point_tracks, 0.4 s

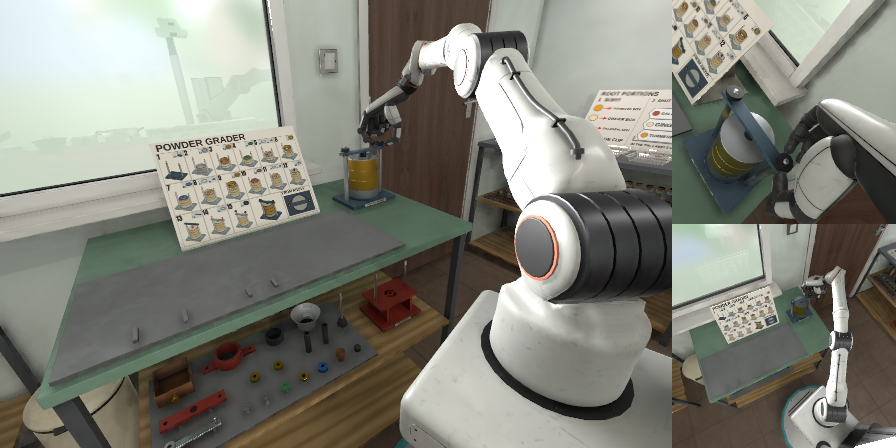R 152 -269 1049, 6 90 43, -84 -18 50, 19, tips 24 38 155, 24 95 157, 9 62 105, -14 57 94, -30 55 85. Base. Camera 392, -6 -90 -43
0: (379.0, 108.0, 0.998)
1: (384.1, 145.3, 1.039)
2: (373.9, 144.7, 1.059)
3: (0.024, 0.038, 0.155)
4: (0.024, 0.095, 0.157)
5: (0.009, 0.062, 0.105)
6: (-0.014, 0.057, 0.094)
7: (-0.030, 0.055, 0.085)
base: (0.000, 0.000, 0.000)

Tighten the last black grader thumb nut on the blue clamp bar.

0: (379.0, 108.0, 0.998)
1: (383.1, 145.3, 1.042)
2: (374.9, 144.8, 1.057)
3: (0.025, 0.043, 0.155)
4: (0.025, 0.090, 0.157)
6: (-0.014, 0.057, 0.093)
